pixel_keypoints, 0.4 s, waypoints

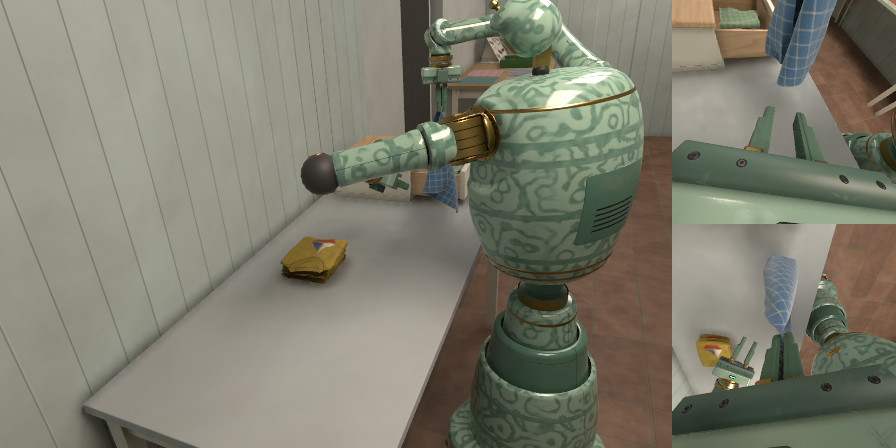R 322 -356 1538, 8 94 32, 99 -5 -10, 2. L 198 -120 1530, 69 21 70, 64 29 -71, 26. Base. Camera 1558, -9 -90 -43

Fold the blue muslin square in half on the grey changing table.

R605267509599328500609327497 L539424500 B500500500
